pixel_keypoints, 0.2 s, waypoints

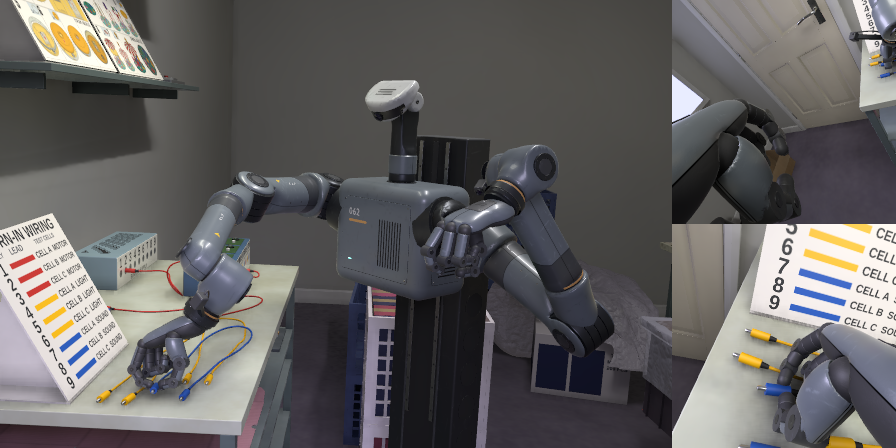R -308 283 1203, -8 98 -17, -95 -3 30, 0, tips 16 35 107, 25 55 109, 6 44 65, -13 42 57. L 177 83 1086, -20 98 4, 80 14 59, 10, tips 18 -28 107, 26 -65 109, 6 -44 75, -13 -40 67. Base. Camera 1307, 4 -99 -16

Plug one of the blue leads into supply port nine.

R325585519322688520310687521t502506498i499494497m500500500r500500500 L629465500621580501605577499t500500499i500499500m500500500r500499500 B500500501
